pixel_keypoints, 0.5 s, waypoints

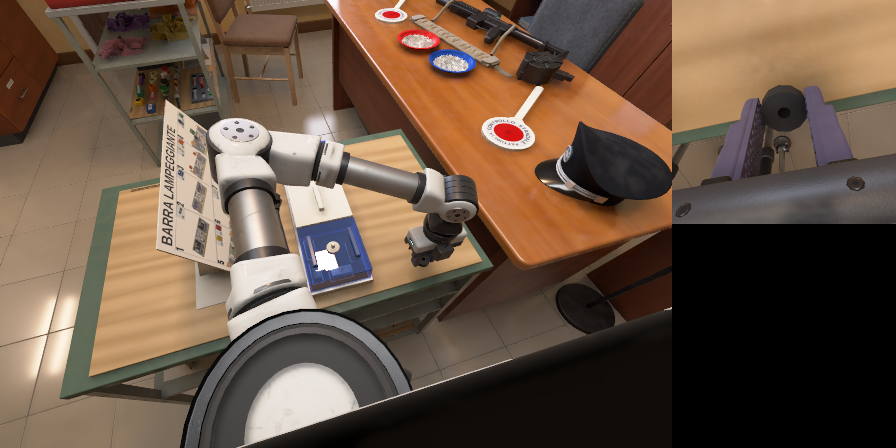R 207 82 677, 0 56 83, 96 -23 16, 31. Base. Camera 666, 0 -56 -83

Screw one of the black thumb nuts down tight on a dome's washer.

R557463372544521390549512392 B500500500
